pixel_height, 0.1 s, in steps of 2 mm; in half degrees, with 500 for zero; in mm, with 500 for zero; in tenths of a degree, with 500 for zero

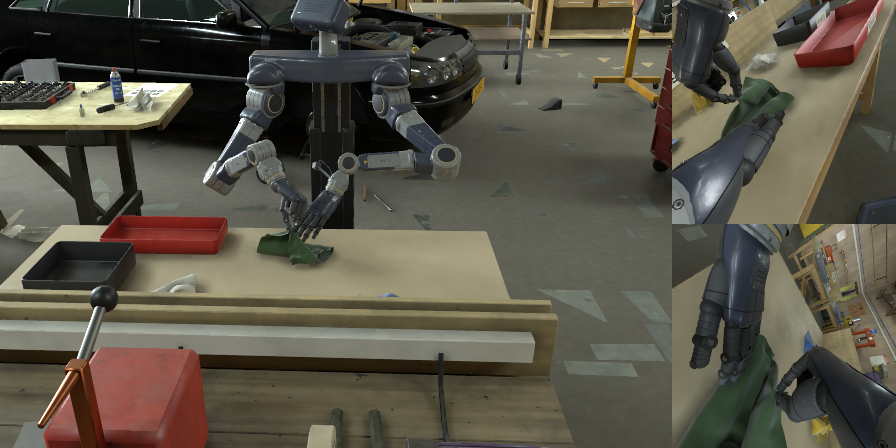R -140 830 1750, -12 91 -40, 96 0 -29, 0, tips 15 40 123, 16 54 124, 7 45 63, -11 43 56, -22 42 51. L -77 910 1888, -14 98 11, 61 0 79, 30, tips 55 -104 75, 27 -143 97, 4 -153 102, -18 -145 98, -39 -123 85. Base. Camera 1744, 0 43 90, 100 1 0

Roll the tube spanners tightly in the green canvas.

R290225457t503524489i505477488m500499501r500500500l500500500 L314229416500500500501t500500500m500500499r500500499l500500500 B500500500
